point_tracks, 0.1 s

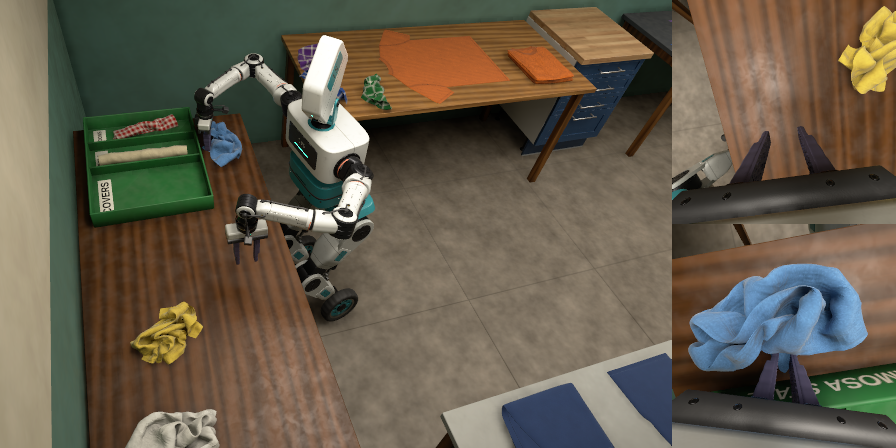R -568 -346 2351, -12 66 74, 2 75 -66, 20. L -304 117 1799, -13 66 74, -94 15 -30, 50. Base. Camera 1606, 12 -66 -74
0: (205.2, 123.3, 2.262)
1: (207.5, 142.0, 2.364)
2: (206.3, 147.8, 2.338)
10: (245.6, 234.7, 1.710)
11: (235.2, 259.2, 1.788)
12: (255.8, 255.7, 1.809)
base: (0.000, 0.000, 0.000)

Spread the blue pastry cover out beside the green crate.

0: (205.2, 123.4, 2.263)
1: (207.5, 142.1, 2.365)
2: (206.3, 148.0, 2.339)
10: (245.6, 234.7, 1.710)
11: (235.1, 259.1, 1.788)
12: (255.7, 255.7, 1.809)
